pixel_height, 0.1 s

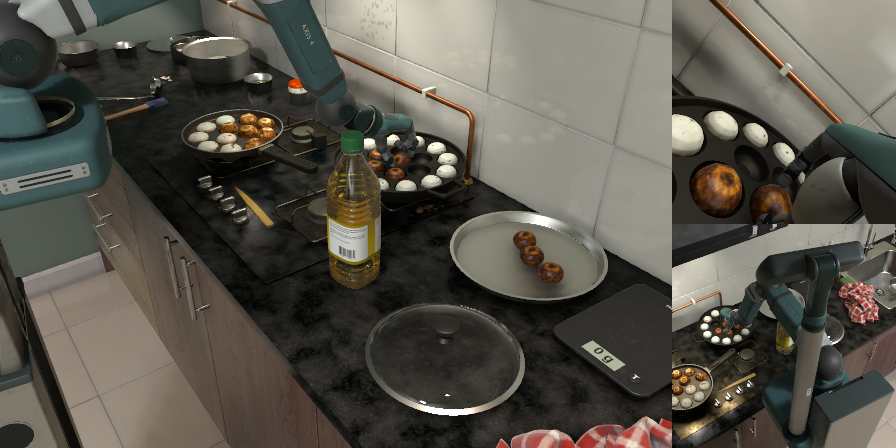R 121 635 1226, 25 96 16, 81 -29 51, 18, tips 15 24 124, 15 71 126, 6 43 74. Base. Camera 708, -2 55 84, 100 3 0

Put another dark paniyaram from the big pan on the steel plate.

R401158068501500498496t500502499i500496499m500500497 B500500500
